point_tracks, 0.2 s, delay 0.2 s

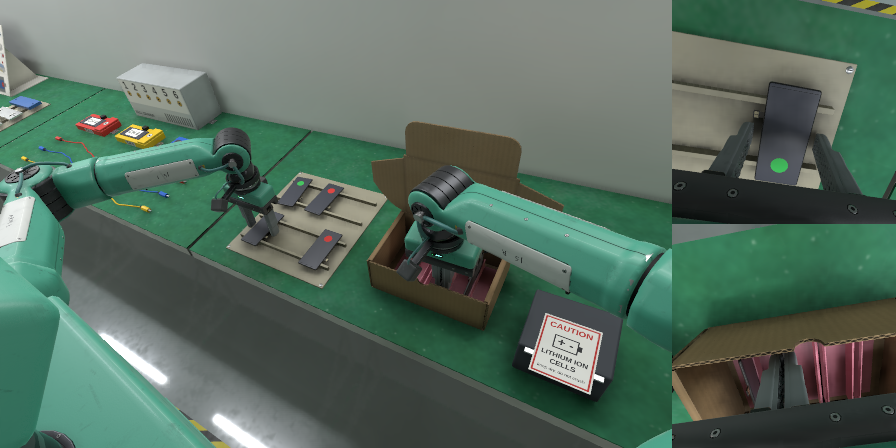R 189 100 716, 20 65 73, -85 -26 46, 3. L -170 4 942, 16 71 69, -83 -28 48, 61. Base. Camera 1449, -16 -71 -69
0: (441.8, 237.2, 0.628)
1: (448.6, 282.1, 0.711)
2: (436.1, 277.8, 0.721)
10: (245.5, 184.5, 0.860)
11: (248.6, 219.8, 0.962)
12: (274.8, 229.7, 0.923)
base: (0.000, 0.000, 0.000)

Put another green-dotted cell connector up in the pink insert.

0: (444.9, 235.2, 0.640)
1: (449.4, 283.3, 0.718)
2: (436.7, 278.9, 0.729)
10: (245.5, 184.4, 0.860)
11: (248.6, 219.7, 0.962)
12: (274.7, 229.6, 0.923)
